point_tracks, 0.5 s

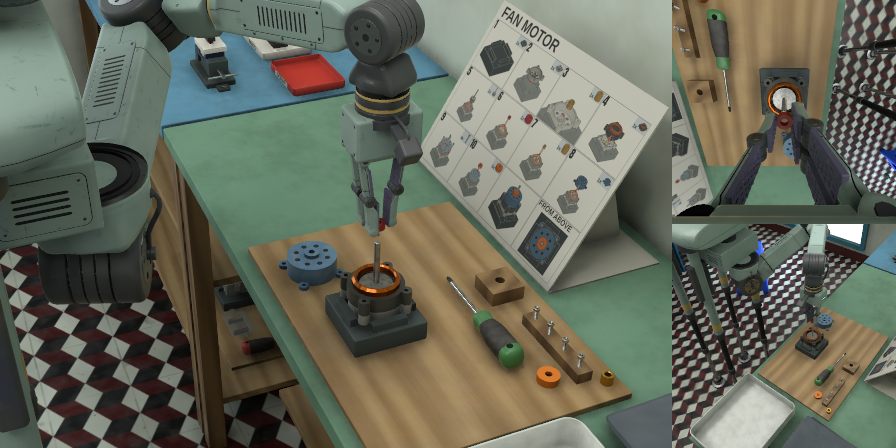R 53 -13 1243, 0 83 55, -92 21 -32, 17. Base. Camera 864, 0 -83 -55
0: (380.5, 127.1, 1.176)
1: (391.2, 209.6, 1.248)
2: (364.4, 215.8, 1.237)
base: (0.000, 0.000, 0.000)

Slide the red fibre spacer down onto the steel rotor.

0: (380.0, 149.3, 1.193)
1: (388.8, 230.4, 1.264)
2: (366.1, 235.7, 1.254)
